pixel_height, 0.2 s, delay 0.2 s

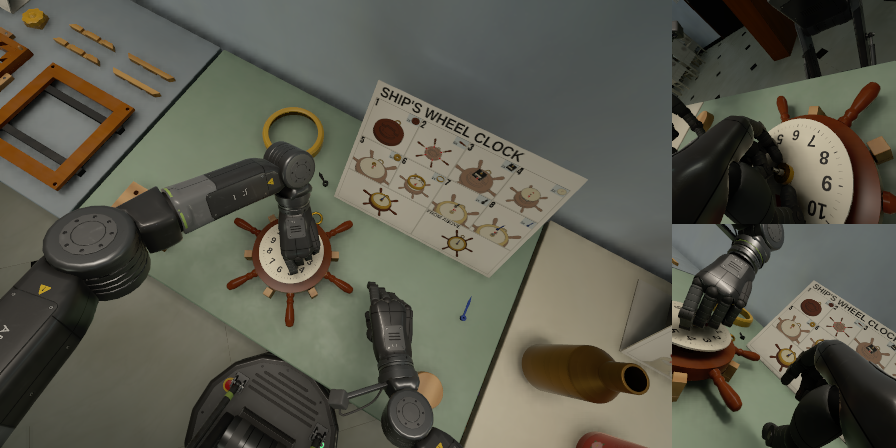R 109 692 71, -9 87 48, 2 -48 87, 30, tips 14 16 125, 15 77 125, 6 43 74, -10 40 66, -22 39 59. L -51 728 181, 0 100 0, -14 0 99, 16, tips 17 -25 106, 17 -69 108, 6 -44 74, -10 -40 66, -22 -39 60. Base. Camera 788, 6 95 32, 100 -6 0

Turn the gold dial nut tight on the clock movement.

R369301097500500500499t500500500i500501500m500501500r500500501l500500500 L291249062500401499501i500500500m500500499r500500499l500500500 B500500500
